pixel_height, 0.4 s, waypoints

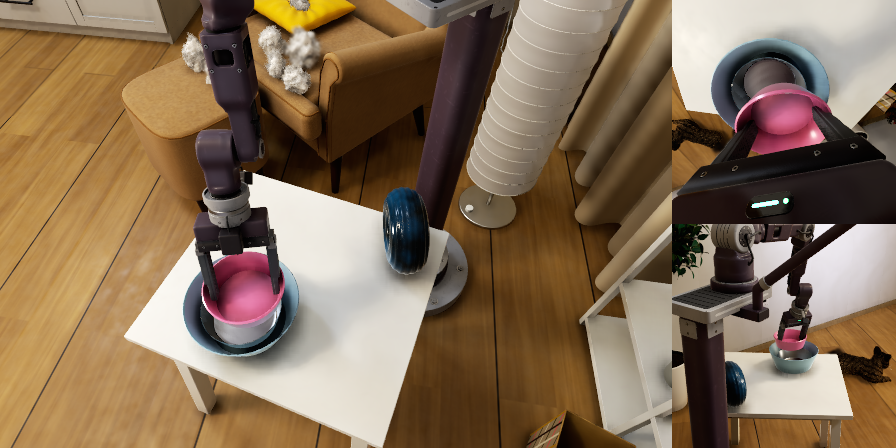R -160 691 384, 5 93 -37, 99 -1 11, 94. Camera 818, 0 80 60, 100 1 0

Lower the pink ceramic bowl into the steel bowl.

R232284125500501500516
